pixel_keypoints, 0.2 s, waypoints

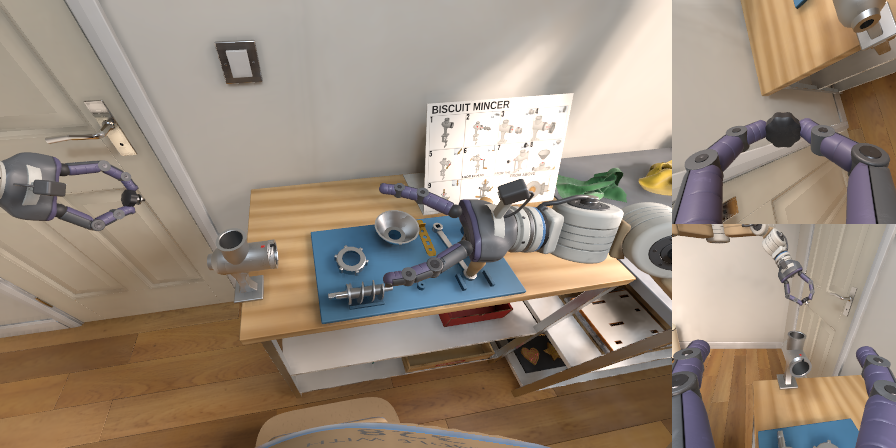R 74 6 365, -100 0 10, 6 -81 59, 126, tips 0 -74 146, 0 74 147. L -370 -44 474, 41 5 91, -8 100 -2, 23, tips 0 19 145, 0 -20 146. Base. Head -9 49. Camera 582, 0 -66 -75

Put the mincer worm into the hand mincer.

R643505552564569541551457517t500512500i500488500 L192443499289473500291449499t500476489i500535482 B500500500 E501500
